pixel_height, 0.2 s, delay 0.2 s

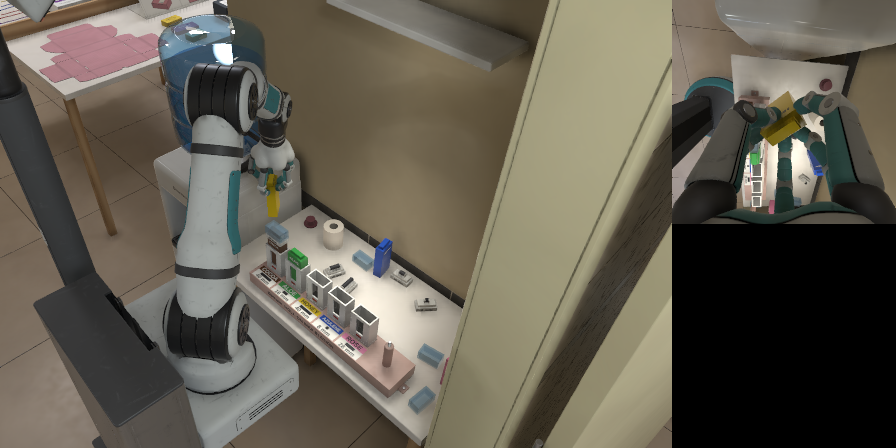R -138 927 1158, -6 99 14, 100 7 -6, 22, tips 0 -19 146, 31 -10 146, 10 15 146, -10 16 145, -30 -9 146. Base. Camera 1185, 2 68 74, 100 -3 0

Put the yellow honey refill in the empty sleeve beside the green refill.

R289186313496441496486t500513493i482505492m494485492r505486492l518505492
